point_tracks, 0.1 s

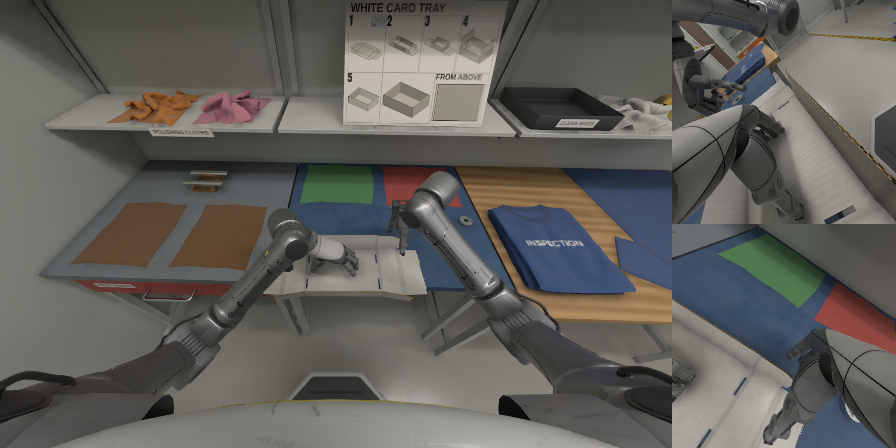R 186 49 707, -12 86 49, -5 -50 87, 73, tips 9 -10 133, 16 112 134, 7 47 80, -11 43 71. L -8 146 689, 3 63 78, -100 2 2, 104, tips 9 10 132, 25 -112 135, 7 -113 135, -11 -113 131. Base. Head 0 50. Camera 638, 0 -64 -77
0: (404.1, 204.0, 0.649)
1: (398.0, 247.2, 0.667)
2: (389.9, 230.6, 0.748)
3: (0.009, -0.010, 0.133)
4: (0.016, 0.112, 0.134)
5: (0.007, 0.047, 0.080)
6: (-0.011, 0.043, 0.071)
10: (330.6, 249.5, 0.596)
11: (312.3, 270.9, 0.690)
12: (352.5, 270.1, 0.688)
13: (0.009, 0.010, 0.132)
14: (0.025, -0.112, 0.135)
15: (0.007, -0.113, 0.135)
16: (-0.011, -0.113, 0.131)
base: (0.000, 0.000, 0.000)
head: (0.001, 0.873)

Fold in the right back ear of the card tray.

0: (405.2, 208.0, 0.642)
1: (398.9, 251.4, 0.660)
2: (390.7, 234.3, 0.741)
3: (0.008, -0.010, 0.133)
6: (-0.011, 0.044, 0.071)
10: (331.9, 251.2, 0.605)
11: (314.4, 272.3, 0.697)
12: (350.0, 271.8, 0.698)
13: (0.010, 0.005, 0.133)
14: (0.025, -0.113, 0.134)
15: (0.004, -0.113, 0.137)
head: (0.002, 0.873)
